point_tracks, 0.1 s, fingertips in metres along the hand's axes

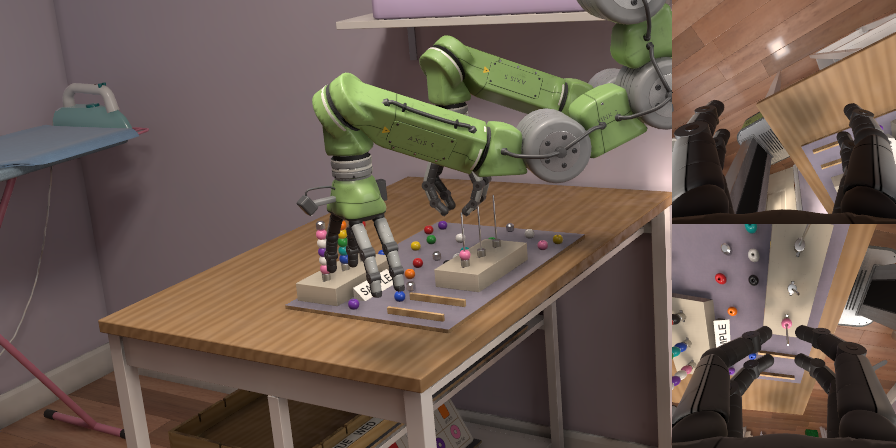R 217 -33 1981, 11 96 26, 90 2 -43, 24, tips 18 -20 147, 18 20 147, -18 20 146, -18 -20 146. L 41 73 1661, 11 96 27, -43 -20 88, 126, tips 18 74 147, 18 -74 147, -18 -74 147, -18 74 147. Base. Camera 676, -11 -96 -27
0: (452.2, 137.8, 1.950)
1: (445.6, 204.1, 1.991)
2: (469.5, 204.4, 1.972)
3 thumb: (0.018, -0.020, 0.147)
4 index: (0.018, 0.020, 0.147)
5 middle: (-0.018, 0.020, 0.146)
6 ring: (-0.018, -0.020, 0.146)
10: (354.1, 194.3, 1.628)
11: (341.4, 261.0, 1.725)
12: (386.0, 284.4, 1.596)
13 thumb: (0.018, 0.074, 0.147)
14 index: (0.018, -0.074, 0.147)
15 middle: (-0.018, -0.074, 0.147)
16 ring: (-0.018, 0.074, 0.147)
base: (0.000, 0.000, 0.000)

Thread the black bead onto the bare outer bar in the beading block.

0: (445.6, 124.4, 1.965)
1: (441.8, 189.2, 2.013)
2: (460.7, 191.6, 1.982)
6 ring: (-0.018, -0.020, 0.147)
10: (354.1, 194.4, 1.628)
11: (341.2, 261.0, 1.725)
12: (385.9, 284.6, 1.596)
